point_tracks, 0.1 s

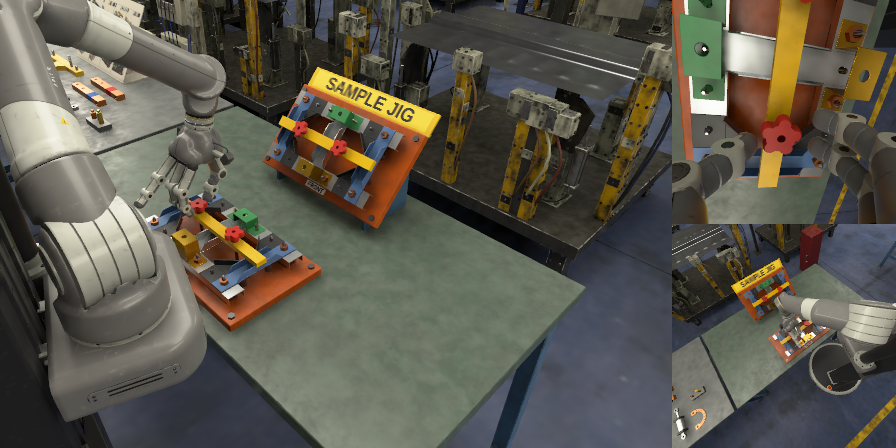R -325 -60 1220, -19 84 50, -62 30 -73, 50, tips 0 -39 176, 30 35 178, 0 35 178, -30 121 160. Base. Camera 812, 1 -80 -60
0: (196.5, 149.2, 1.160)
1: (205.7, 193.2, 1.246)
2: (180.9, 201.1, 1.195)
3: (0.000, -0.039, 0.176)
4: (0.030, 0.035, 0.178)
5: (0.000, 0.035, 0.178)
6: (-0.030, 0.121, 0.160)
base: (0.000, 0.000, 0.000)

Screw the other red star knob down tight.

0: (193.0, 147.3, 1.163)
1: (199.6, 191.6, 1.247)
2: (185.9, 202.9, 1.186)
3: (0.000, -0.037, 0.176)
4: (0.030, 0.036, 0.178)
6: (-0.030, 0.126, 0.157)
